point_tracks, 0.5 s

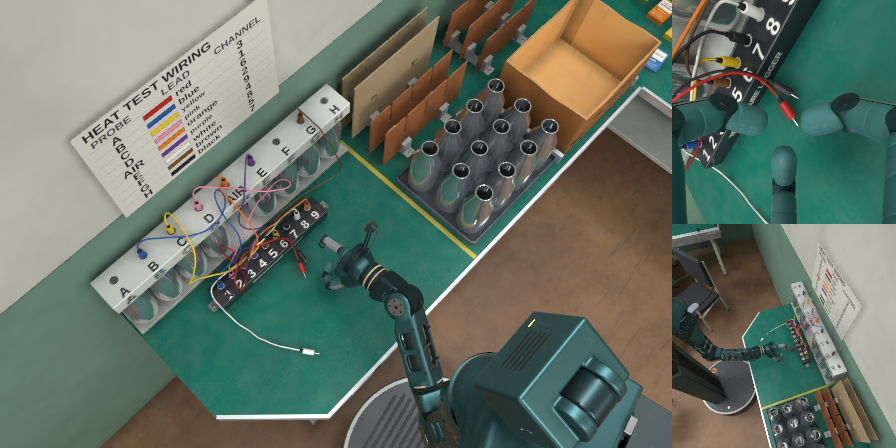R -14 73 1481, -51 -16 85, 52 72 45, 27, tips 0 -22 137, 19 11 136, -19 11 136. Base. Camera 1505, 1 -39 -92
0: (356.7, 265.8, 1.379)
1: (323.4, 247.4, 1.470)
2: (334.1, 261.7, 1.491)
3: (0.000, -0.022, 0.137)
4: (0.019, 0.011, 0.136)
5: (-0.019, 0.011, 0.136)
base: (0.000, 0.000, 0.000)

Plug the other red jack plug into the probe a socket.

0: (359.0, 269.3, 1.400)
1: (327.7, 252.0, 1.495)
2: (338.5, 266.5, 1.514)
3: (0.000, -0.022, 0.136)
4: (0.019, 0.010, 0.136)
